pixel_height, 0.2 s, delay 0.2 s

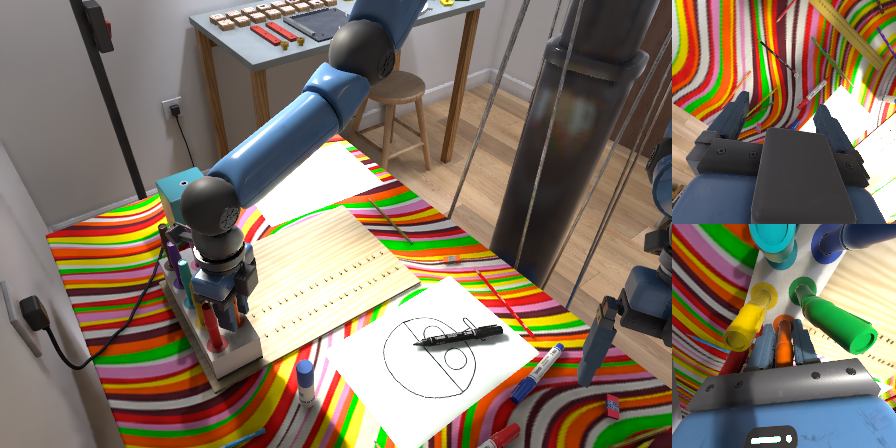R -160 626 475, -1 100 -1, 36 1 93, 26. L 315 463 256, -15 94 -32, -91 0 42, 94. Base. Camera 711, 0 67 74, 100 0 0

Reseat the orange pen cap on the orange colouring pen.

R233314082500500500474 L639389248 B500500500
